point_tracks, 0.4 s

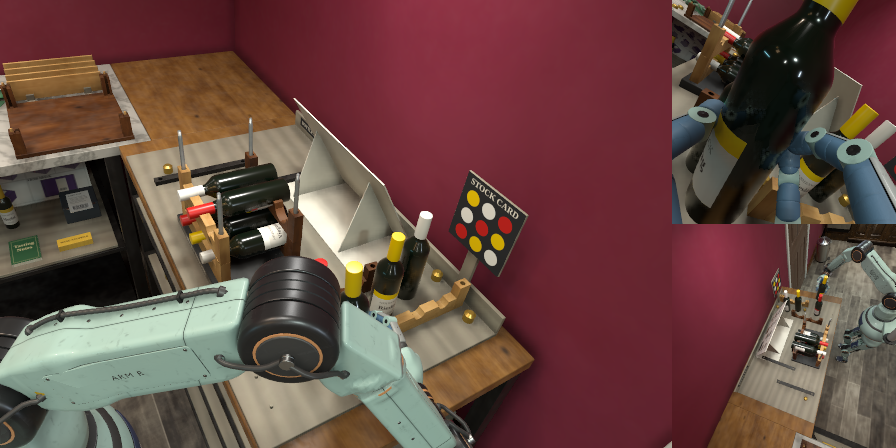R 52 174 852, -40 -61 68, 92 -25 31, 36, tips 0 -60 146, 7 8 143, -4 7 145. Base. Camera 868, 11 -75 -65
0: (397.8, 377.6, 0.770)
1: (350.1, 326.4, 0.843)
2: (378.6, 316.4, 0.861)
3: (0.000, -0.060, 0.146)
4: (0.007, 0.008, 0.143)
5: (-0.004, 0.007, 0.145)
base: (0.000, 0.000, 0.000)

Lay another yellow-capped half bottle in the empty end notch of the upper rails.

0: (407.9, 312.4, 0.756)
1: (360.1, 270.4, 0.837)
2: (380.5, 259.5, 0.845)
3: (0.000, -0.017, 0.137)
4: (-0.017, -0.014, 0.120)
5: (0.024, -0.021, 0.112)
